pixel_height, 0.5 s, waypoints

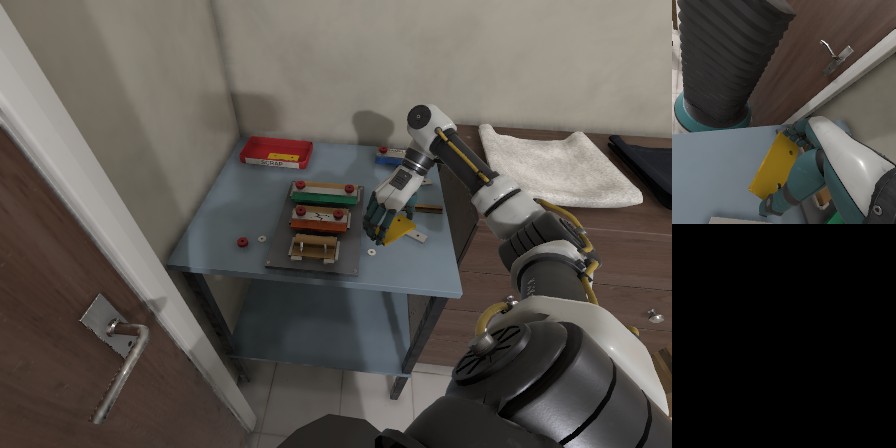R 138 523 500, 0 100 -4, -75 -3 -66, 96, tips 15 -13 122, 21 99 126, 4 98 125, -12 96 121, -27 93 108. Base. Head -39 44. Camera 611, 1 72 70, 100 -2 0

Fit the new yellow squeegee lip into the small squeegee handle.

R332224098500562500486t499502500i500497500m500498500r500497501l499503499 B500500500 E501500
